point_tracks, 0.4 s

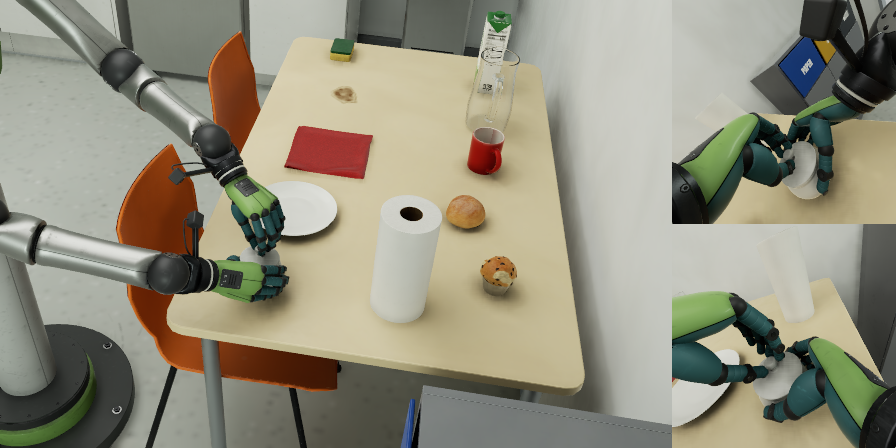R -152 85 1418, 21 -6 98, 95 24 -19, 79, tips 16 1 125, 21 93 126, 3 97 125, -13 92 121, -27 93 108. L -151 43 1389, 17 88 45, -66 -23 71, 12, tips 15 -33 124, 22 -62 126, 4 -58 125, -12 -54 122, -28 -56 109. Camera 1024, 6 -77 -64
0: (238.5, 273.4, 1.301)
1: (235.8, 259.3, 1.427)
2: (282.0, 271.5, 1.409)
3: (0.016, 0.001, 0.125)
4: (0.021, 0.093, 0.126)
5: (0.003, 0.097, 0.125)
6: (-0.013, 0.092, 0.121)
7: (-0.027, 0.093, 0.108)
10: (244.4, 190.1, 1.336)
11: (253.4, 243.1, 1.401)
12: (263.0, 247.3, 1.378)
13: (0.015, -0.033, 0.124)
14: (0.022, -0.062, 0.126)
15: (0.004, -0.058, 0.125)
16: (-0.012, -0.054, 0.122)
17: (-0.028, -0.056, 0.109)

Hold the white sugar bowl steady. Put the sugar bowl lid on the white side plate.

0: (238.5, 273.5, 1.301)
1: (239.3, 260.3, 1.426)
2: (278.5, 270.6, 1.410)
3: (0.015, 0.020, 0.125)
4: (0.020, 0.084, 0.127)
5: (0.004, 0.090, 0.125)
6: (-0.013, 0.089, 0.122)
10: (244.1, 187.0, 1.330)
11: (255.0, 241.2, 1.391)
12: (261.0, 243.8, 1.376)
13: (0.017, -0.048, 0.119)
14: (0.021, -0.051, 0.122)
15: (0.004, -0.054, 0.124)
